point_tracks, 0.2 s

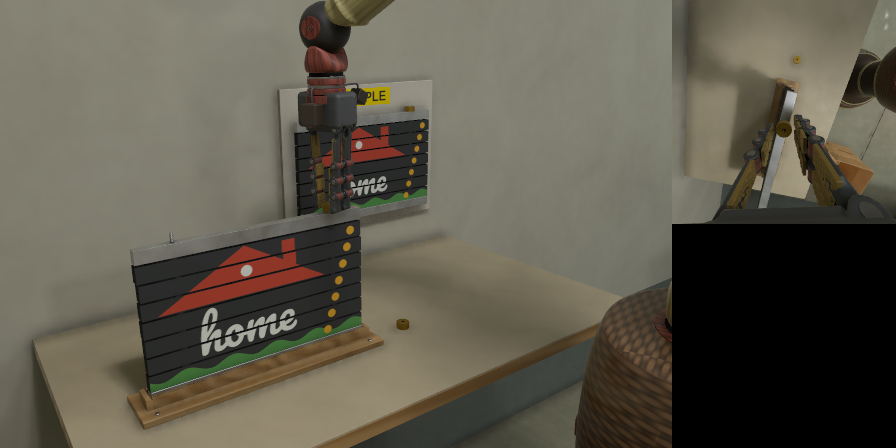R -11 -45 1025, 2 96 29, 76 17 -62, 32. Base. Camera 538, -2 -96 -29
0: (326.6, 126.7, 0.991)
1: (317.3, 194.5, 1.042)
2: (340.2, 198.8, 1.009)
base: (0.000, 0.000, 0.000)

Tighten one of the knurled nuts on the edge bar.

0: (326.6, 126.4, 0.991)
1: (313.7, 196.0, 1.031)
2: (343.4, 196.7, 1.021)
